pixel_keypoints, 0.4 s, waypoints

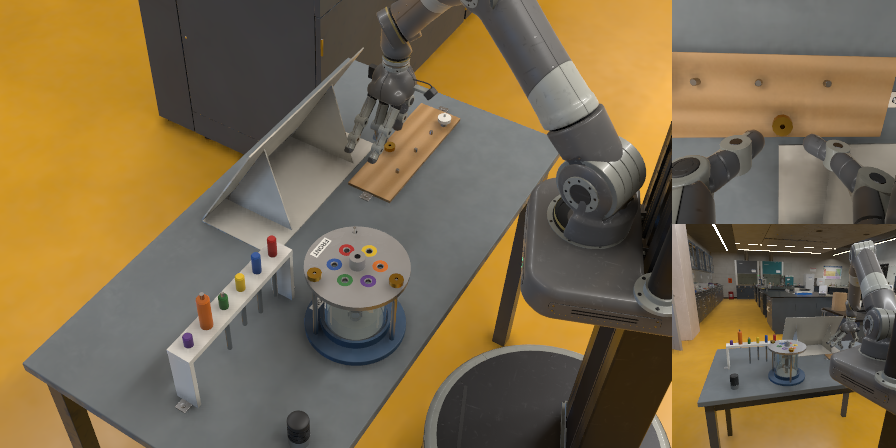R 125 -218 2079, -2 72 70, -57 56 -60, 39, tips 0 -32 176, 30 123 158, 0 30 178, -30 125 157. Base. Camera 1431, 0 -69 -73

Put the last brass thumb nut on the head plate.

R555315513560366514544387512t500500500i500502498m500500500r500500500 B500500500
